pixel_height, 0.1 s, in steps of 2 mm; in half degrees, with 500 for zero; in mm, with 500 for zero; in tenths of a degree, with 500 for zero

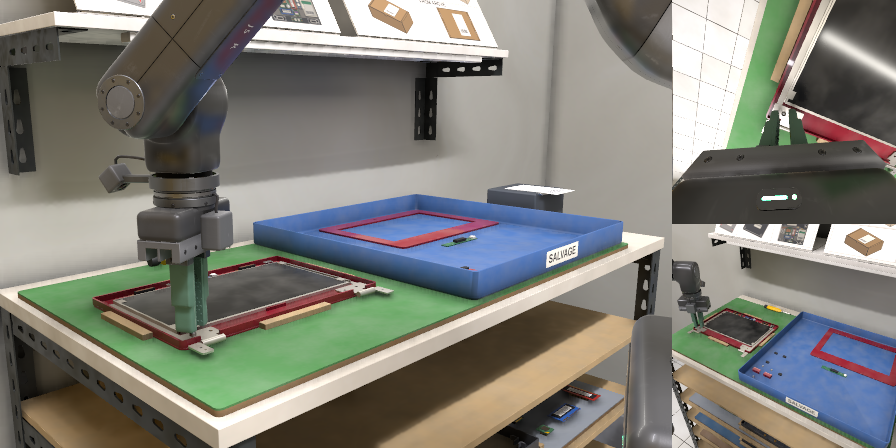R -153 228 647, 0 100 0, 29 0 96, 13. Base. Camera 1064, 0 20 98, 100 0 0

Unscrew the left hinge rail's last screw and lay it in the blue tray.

R191317417500554500500 B500500500
